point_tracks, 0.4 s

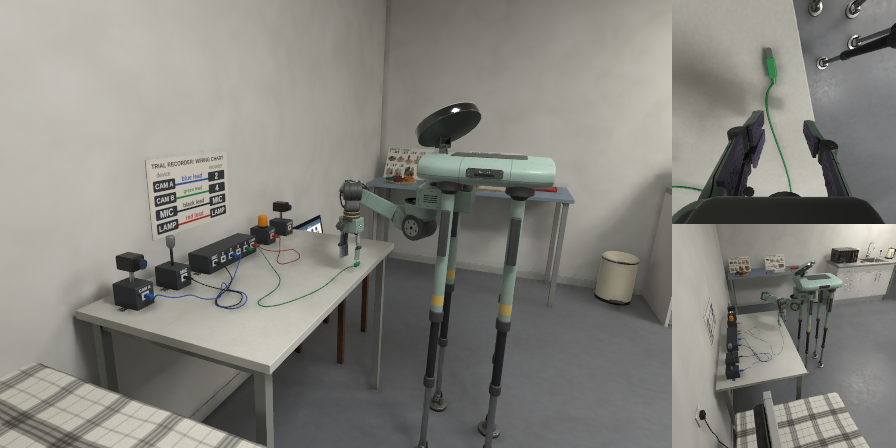R 56 116 1628, -2 97 25, 79 17 -59, 50. Base. Camera 598, 2 -97 -25
0: (350.4, 223.0, 1.598)
1: (342.2, 250.9, 1.649)
2: (356.8, 254.7, 1.608)
base: (0.000, 0.000, 0.000)

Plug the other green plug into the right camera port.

0: (350.4, 223.0, 1.598)
1: (342.3, 250.9, 1.649)
2: (356.8, 254.7, 1.608)
base: (-0.001, -0.048, -0.001)
